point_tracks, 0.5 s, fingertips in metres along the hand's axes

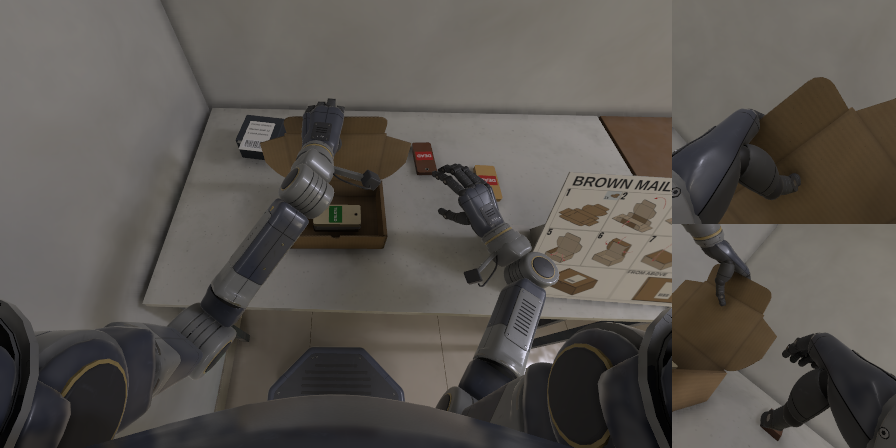R 240 -70 667, -41 -37 84, -26 -83 -49, 83, tips 15 -2 124, 21 96 126, 4 96 125, -12 97 122, -28 97 106. L -1 -203 641, 9 -21 97, -12 97 22, 44, tips 14 -16 124, 21 -73 125, 4 -76 125, -13 -72 122, -28 -79 109. Base. Head 0 60. Camera 682, 0 -50 -87
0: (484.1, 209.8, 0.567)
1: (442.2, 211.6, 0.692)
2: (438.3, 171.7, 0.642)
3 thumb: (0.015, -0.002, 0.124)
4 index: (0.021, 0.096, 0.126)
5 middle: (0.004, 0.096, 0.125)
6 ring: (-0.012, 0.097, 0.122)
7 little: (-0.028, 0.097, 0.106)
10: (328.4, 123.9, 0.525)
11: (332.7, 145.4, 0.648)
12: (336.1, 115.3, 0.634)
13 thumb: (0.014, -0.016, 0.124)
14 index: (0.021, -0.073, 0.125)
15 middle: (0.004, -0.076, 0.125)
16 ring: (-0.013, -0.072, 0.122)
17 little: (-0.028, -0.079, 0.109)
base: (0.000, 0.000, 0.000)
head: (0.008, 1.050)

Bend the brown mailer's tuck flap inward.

0: (484.2, 209.7, 0.567)
1: (442.3, 211.6, 0.693)
2: (438.4, 171.6, 0.642)
6 ring: (-0.012, 0.096, 0.122)
10: (328.5, 133.7, 0.531)
11: (333.0, 155.6, 0.655)
12: (336.3, 124.2, 0.642)
13 thumb: (0.013, -0.014, 0.124)
14 index: (0.021, -0.076, 0.125)
15 middle: (0.004, -0.079, 0.125)
16 ring: (-0.013, -0.075, 0.122)
17 little: (-0.028, -0.082, 0.109)
head: (0.010, 1.050)
